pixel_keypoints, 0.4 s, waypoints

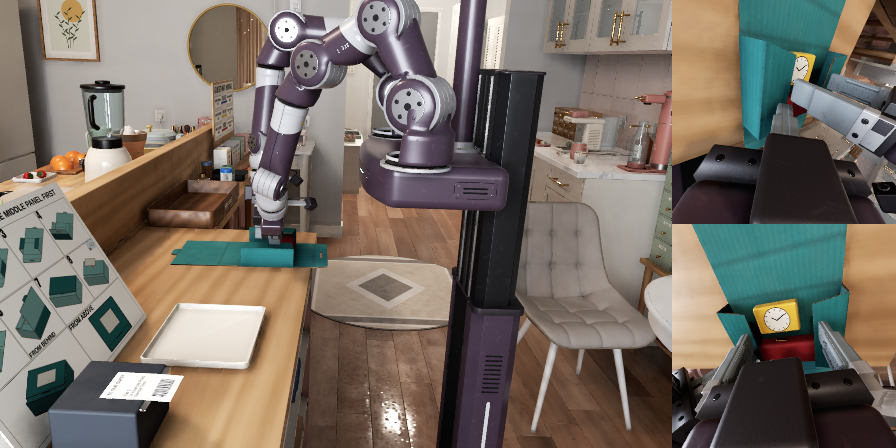R -188 15 1454, -3 98 17, -3 -17 98, 94. L -151 37 1393, -5 56 83, 1 -83 56, 0. Base. Camera 498, 4 -96 -28

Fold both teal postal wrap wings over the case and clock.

R426451491424529502429509500 L436485495439517498438528499 B500500500
